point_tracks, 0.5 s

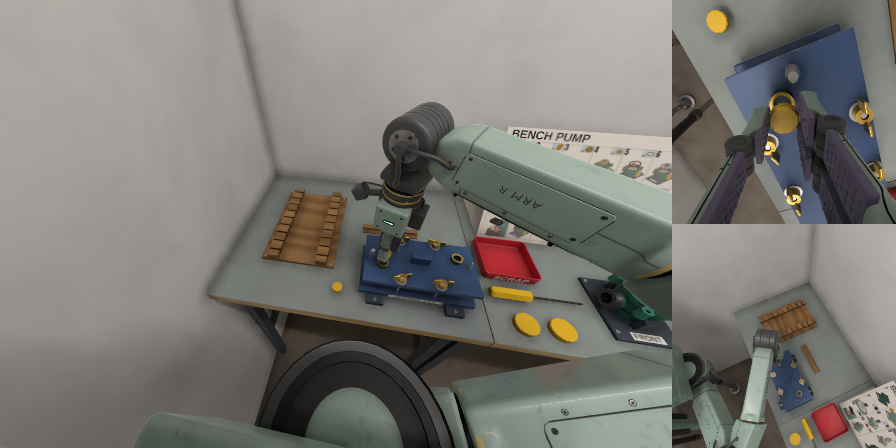R 106 52 472, 0 67 74, 51 -64 57, 22. Base. Camera 519, 0 -67 -74
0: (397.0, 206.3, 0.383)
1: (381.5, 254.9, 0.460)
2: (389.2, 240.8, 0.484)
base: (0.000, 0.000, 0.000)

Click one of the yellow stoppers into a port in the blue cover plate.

0: (395.4, 210.8, 0.390)
1: (381.5, 256.3, 0.469)
2: (387.3, 245.8, 0.487)
